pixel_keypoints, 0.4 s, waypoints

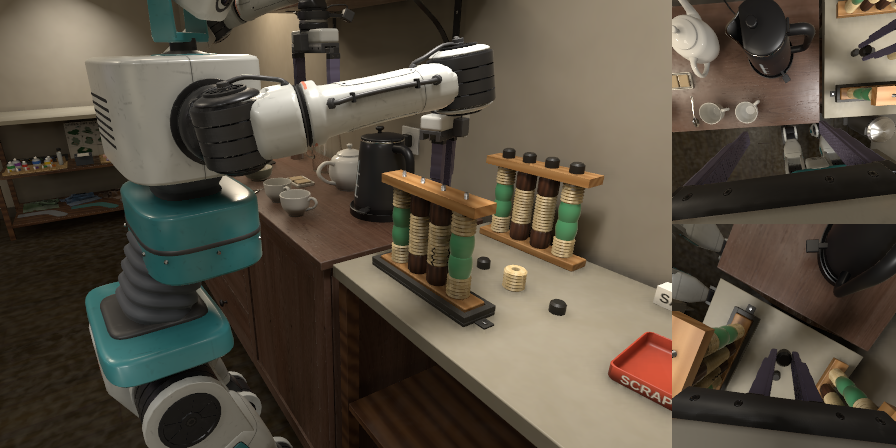R 229 -74 972, 1 93 37, 65 -29 70, 26. L -45 -272 1037, 2 93 37, 56 30 -78, 128. Base. Camera 443, -2 -93 -37

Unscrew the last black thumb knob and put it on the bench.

R612409544604486558612486527 L478243500 B500500500
